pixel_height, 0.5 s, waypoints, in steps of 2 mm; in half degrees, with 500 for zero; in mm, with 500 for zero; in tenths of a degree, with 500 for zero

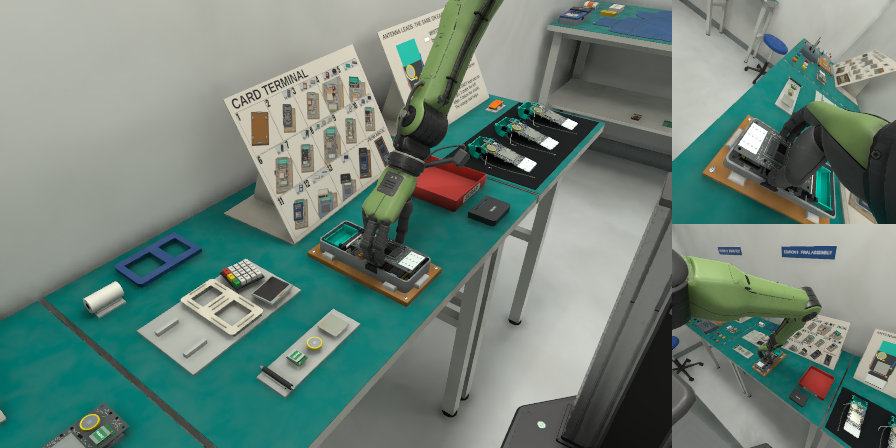R 95 569 748, 1 100 2, -63 2 -77, 55, tips 15 12 125, 23 82 125, 6 82 125, -10 43 56. Base. Camera 1443, 0 57 82, 100 0 0

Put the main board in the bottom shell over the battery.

R387247436500501500486t501511499i500495500m499496500r500500500 B500500500
